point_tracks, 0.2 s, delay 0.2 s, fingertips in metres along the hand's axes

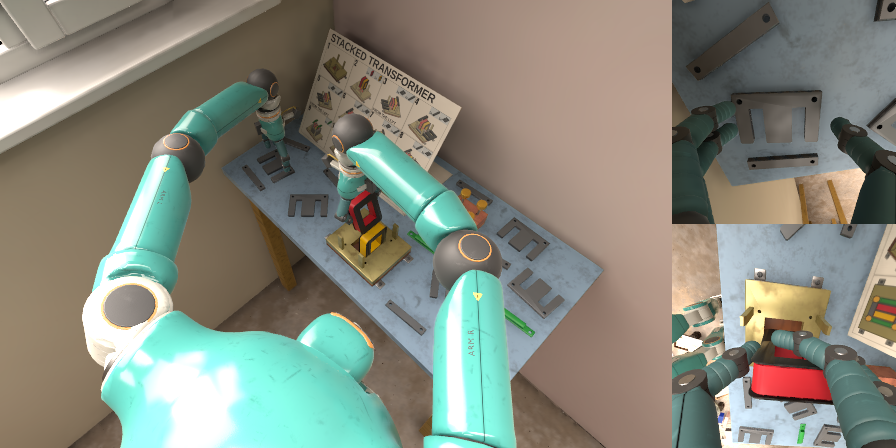R 47 -32 941, 8 53 84, 61 -70 39, 35, tips 0 -30 144, 12 -3 142, -12 46 145. L -157 -190 1164, 5 54 84, 46 73 -50, 90, tips 0 54 145, 12 -53 147, -12 -53 147. Base. Camera 916, -6 -54 -84
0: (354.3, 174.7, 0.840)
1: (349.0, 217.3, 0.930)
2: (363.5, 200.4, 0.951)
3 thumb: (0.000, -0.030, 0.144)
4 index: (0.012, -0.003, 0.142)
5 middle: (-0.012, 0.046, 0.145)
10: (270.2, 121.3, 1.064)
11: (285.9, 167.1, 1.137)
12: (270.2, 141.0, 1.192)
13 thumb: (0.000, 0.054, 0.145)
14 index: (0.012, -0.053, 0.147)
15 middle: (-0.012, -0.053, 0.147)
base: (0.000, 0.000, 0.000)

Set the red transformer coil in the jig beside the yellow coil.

0: (355.0, 175.6, 0.842)
1: (351.2, 215.6, 0.936)
2: (361.8, 203.6, 0.951)
3 thumb: (0.000, -0.016, 0.140)
4 index: (0.012, -0.008, 0.140)
5 middle: (-0.012, 0.021, 0.144)
10: (270.6, 120.0, 1.061)
11: (286.4, 166.1, 1.135)
12: (270.4, 139.6, 1.190)
13 thumb: (0.000, 0.055, 0.145)
